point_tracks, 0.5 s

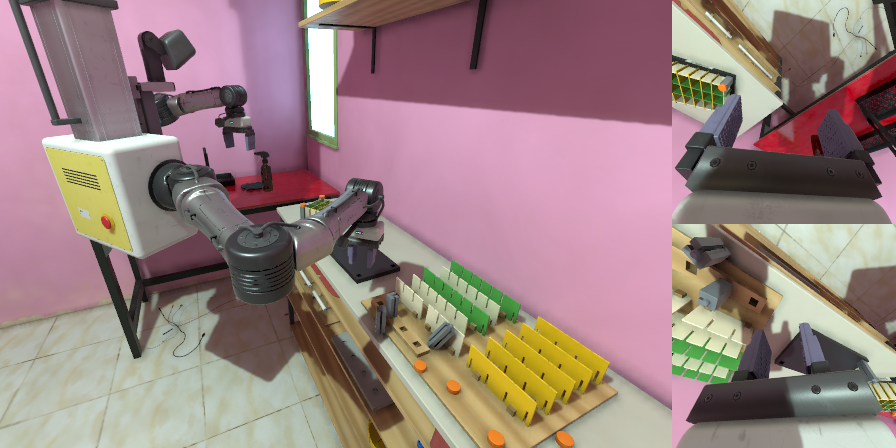R 67 89 811, 1 91 42, -92 -16 35, 37. L -362 -297 1193, 1 91 41, -88 -19 44, 94. Base. Camera 557, -1 -91 -41
0: (362.4, 214.6, 0.761)
1: (371.8, 259.8, 0.801)
2: (350.5, 255.5, 0.821)
10: (234.7, 110.9, 1.144)
11: (228.1, 143.3, 1.218)
12: (250.6, 145.7, 1.169)
base: (0.000, 0.000, 0.000)

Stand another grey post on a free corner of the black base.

0: (382.2, 235.8, 0.669)
1: (391.8, 283.6, 0.716)
2: (366.3, 282.0, 0.722)
10: (234.7, 110.7, 1.144)
11: (228.1, 143.1, 1.218)
12: (250.7, 145.6, 1.169)
